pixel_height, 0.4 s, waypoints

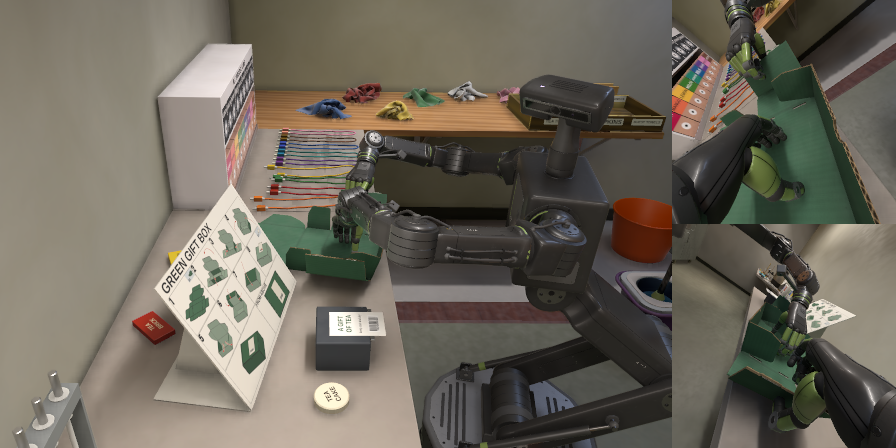R 91 752 1464, -11 92 -39, -25 -40 -88, 31, tips 15 15 107, 16 78 107, 6 44 74, -10 40 66, -21 39 60. L 58 787 1286, -1 100 1, 7 1 -100, 69, tips 16 -4 124, 21 -87 125, 4 -89 125, -13 -89 121, -27 -91 108. Base. Camera 804, 1 49 87, 100 -2 0

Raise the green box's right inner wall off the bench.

R358198109500500500499t501501499i500499501m500500500r500500499l501500500 L351250005498500500499t499498500i500498501m500500500r500500500l500500500 B500500500
